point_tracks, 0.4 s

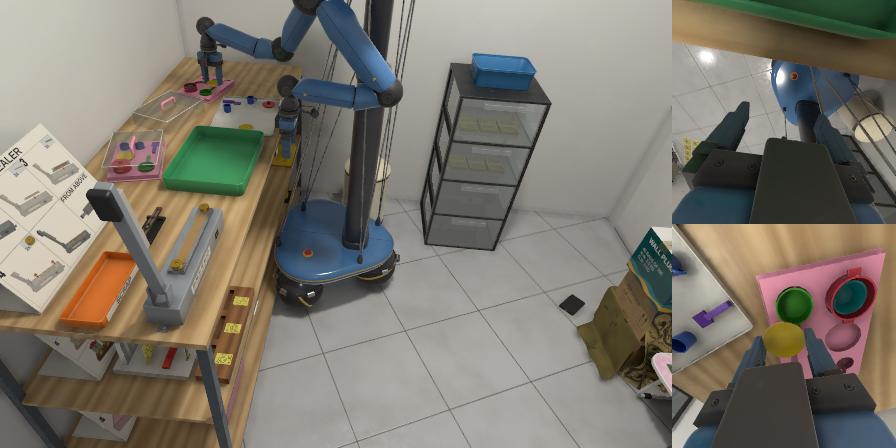R -532 -620 1962, -4 77 64, -94 -25 24, 57. L -166 -272 1605, -6 76 65, 10 -64 76, 94. Base. Camera 890, 6 -76 -65
0: (208.3, 51.8, 1.886)
1: (219.8, 81.4, 1.953)
2: (204.3, 78.2, 1.972)
10: (287.8, 115.2, 1.527)
11: (290.9, 138.2, 1.648)
12: (285.3, 154.6, 1.561)
base: (0.000, 0.000, 0.000)

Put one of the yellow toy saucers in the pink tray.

0: (194.4, 45.7, 1.930)
1: (205.4, 74.7, 1.999)
2: (191.4, 71.7, 2.016)
10: (287.8, 115.2, 1.527)
11: (290.9, 138.2, 1.648)
12: (285.3, 154.7, 1.561)
